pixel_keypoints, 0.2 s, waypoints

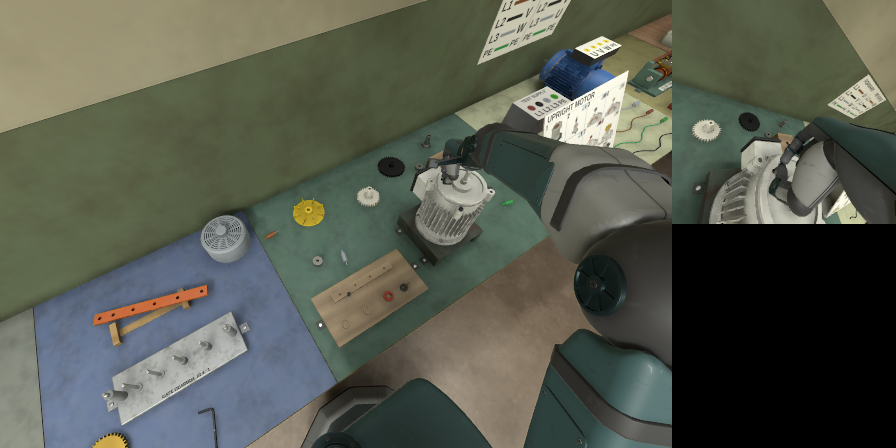R 267 -119 744, 0 53 85, 14 -84 53, 0, tips 18 36 106, 19 55 107, 7 44 63. Base. Head 58 58. Camera 1609, 0 -53 -85

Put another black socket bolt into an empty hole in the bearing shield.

R617368515601429513600419513t500506497i501494496m500500500 B500500500 E500500
